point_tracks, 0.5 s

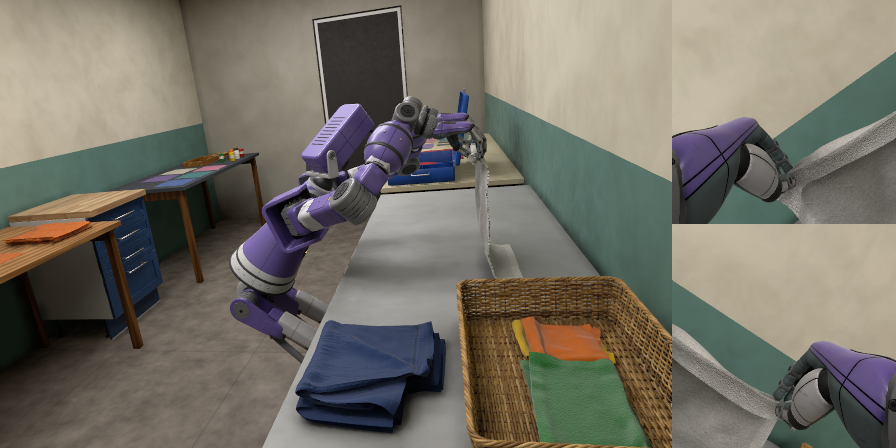R 387 -191 1326, 58 80 18, 80 -50 -34, 3, tips 12 40 123, 22 56 125, 5 59 126, -13 52 122. L 434 -261 1536, 57 81 14, -79 50 34, 0, tips 19 -43 123, 21 -60 126, 4 -55 124, -13 -52 121. Base. Camera 608, -12 -95 -28
0: (451.3, 118.3, 1.305)
1: (470.6, 156.6, 1.330)
2: (478.0, 152.1, 1.322)
3: (0.012, 0.040, 0.123)
4: (0.022, 0.056, 0.125)
5: (0.005, 0.059, 0.126)
6: (-0.013, 0.052, 0.122)
10: (449.5, 110.6, 1.520)
11: (466.9, 143.7, 1.539)
12: (472.4, 140.2, 1.533)
13: (0.019, -0.043, 0.123)
14: (0.021, -0.060, 0.126)
15: (0.004, -0.055, 0.124)
16: (-0.013, -0.052, 0.121)
base: (0.000, 0.000, 0.000)

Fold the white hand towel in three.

0: (439.2, 131.3, 1.322)
1: (456.9, 169.7, 1.348)
2: (463.4, 166.2, 1.342)
3: (0.017, 0.059, 0.115)
4: (0.020, 0.044, 0.120)
5: (0.005, 0.050, 0.122)
10: (439.1, 122.3, 1.537)
11: (454.8, 155.6, 1.559)
12: (460.4, 152.4, 1.552)
13: (0.017, -0.060, 0.116)
14: (0.020, -0.045, 0.120)
15: (0.004, -0.052, 0.122)
16: (-0.013, -0.052, 0.122)
